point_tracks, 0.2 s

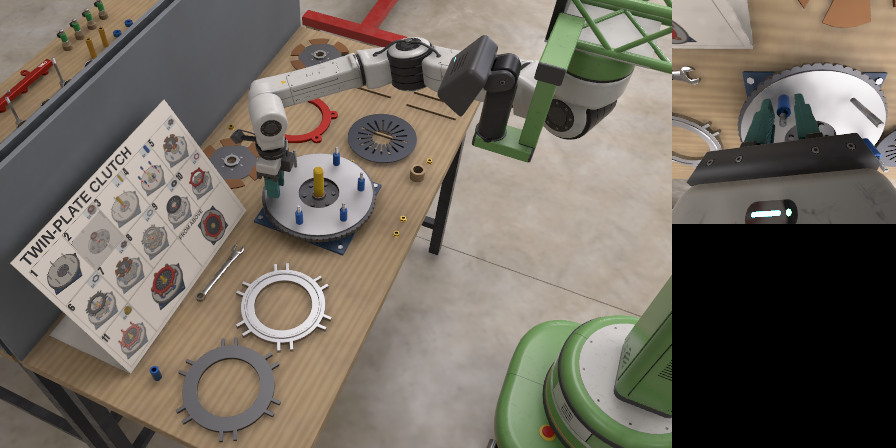R -145 -90 1564, 0 62 79, 24 -76 60, 30. Base. Camera 1250, 0 -62 -79
0: (270.8, 150.6, 1.470)
1: (271.4, 193.5, 1.549)
2: (277.7, 178.3, 1.579)
base: (0.000, 0.000, 0.000)

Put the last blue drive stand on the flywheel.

0: (270.7, 145.9, 1.458)
1: (271.3, 189.3, 1.537)
2: (277.6, 174.0, 1.568)
